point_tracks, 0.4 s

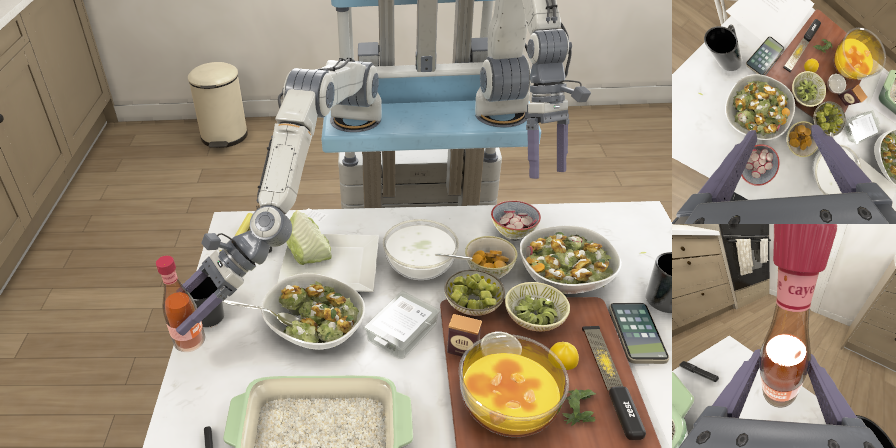R -297 173 1237, -72 69 -1, -50 -51 70, 62. L 437 -113 1361, 7 97 23, -80 20 -57, 80. Camera 1035, -6 -78 -62
0: (222.7, 270.8, 1.238)
1: (183.7, 328.9, 1.208)
2: (169.3, 302.2, 1.265)
10: (547.1, 109.4, 1.334)
11: (531.9, 172.0, 1.333)
12: (561.9, 164.7, 1.389)

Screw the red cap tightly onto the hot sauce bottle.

0: (223.1, 288.5, 1.247)
1: (179.4, 341.2, 1.228)
2: (171.2, 316.2, 1.281)
10: (547.2, 109.3, 1.334)
11: (531.9, 171.9, 1.333)
12: (561.9, 164.7, 1.389)
